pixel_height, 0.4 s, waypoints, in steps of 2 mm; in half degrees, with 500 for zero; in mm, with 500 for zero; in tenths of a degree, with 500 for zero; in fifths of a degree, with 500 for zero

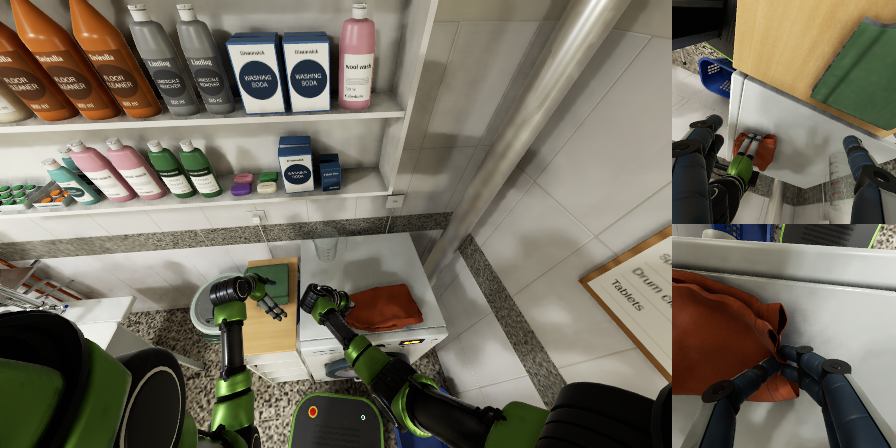R 30 917 340, 16 99 5, -94 17 -30, 0, tips 0 -11 144, 12 4 146, -12 3 146. L -215 790 343, 45 89 4, -39 15 91, 126, tips 0 75 145, 12 -73 146, -12 -74 147. Base. Head 5 48. Camera 1822, 0 75 67, 100 0 0

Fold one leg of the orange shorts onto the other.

R344308471495500518500t500517492i500485492m500488494 L276297516t500500501m500500500 B500500500
